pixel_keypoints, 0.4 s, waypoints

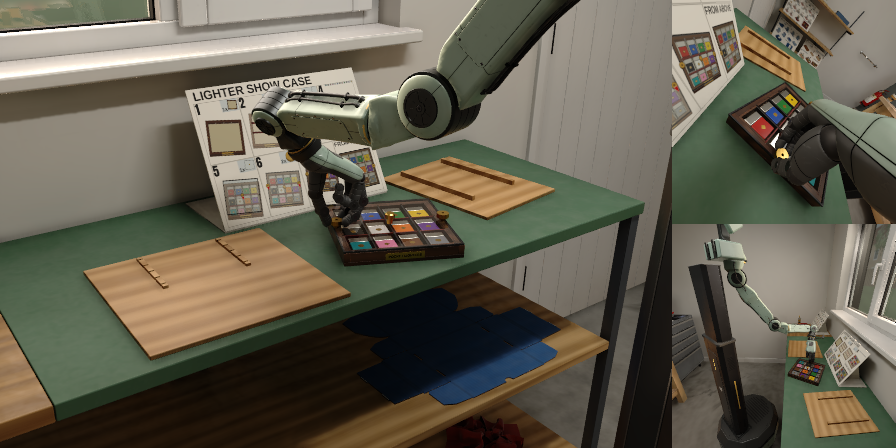R -1 -14 1486, -1 92 40, 93 -14 35, 14, tips 22 40 148, 30 73 149, 8 74 149, -14 51 67. Base. Camera 629, 1 -92 -40

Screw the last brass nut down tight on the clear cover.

R499402501494488504505489497t503525491i498489496m500488495r500500500 B500500500
